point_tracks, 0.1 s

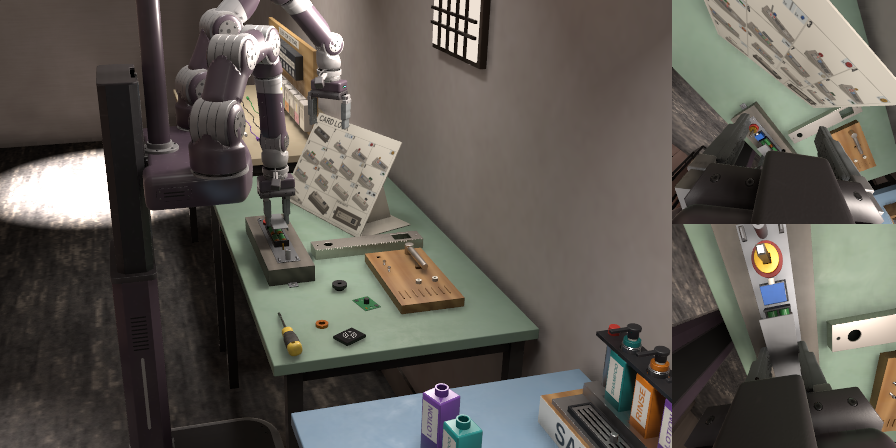R -159 -12 2249, 1 93 38, 97 -10 24, 39. L -20 -293 2388, 0 93 37, 88 18 -44, 94. Base. Camera 938, 0 -93 -38
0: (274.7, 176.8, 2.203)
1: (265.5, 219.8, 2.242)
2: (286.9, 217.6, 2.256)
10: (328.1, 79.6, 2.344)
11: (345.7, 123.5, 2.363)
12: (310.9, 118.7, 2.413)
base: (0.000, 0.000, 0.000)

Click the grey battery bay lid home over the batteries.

0: (274.9, 178.8, 2.206)
1: (267.7, 221.6, 2.246)
2: (285.4, 219.7, 2.257)
10: (328.0, 79.6, 2.344)
11: (345.6, 123.5, 2.363)
12: (310.8, 118.7, 2.413)
